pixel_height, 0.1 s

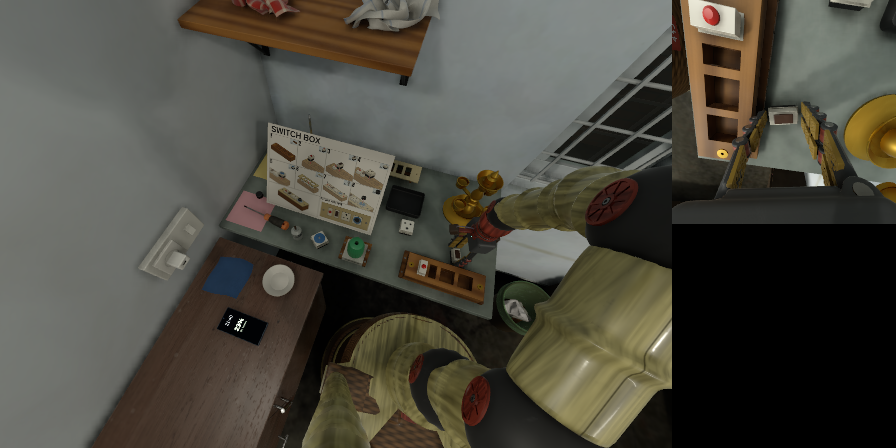R 410 812 298, 0 100 0, 11 0 99, 57. Base. Camera 852, 0 89 45, 100 0 0

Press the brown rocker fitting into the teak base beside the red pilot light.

R457253040 B500500500
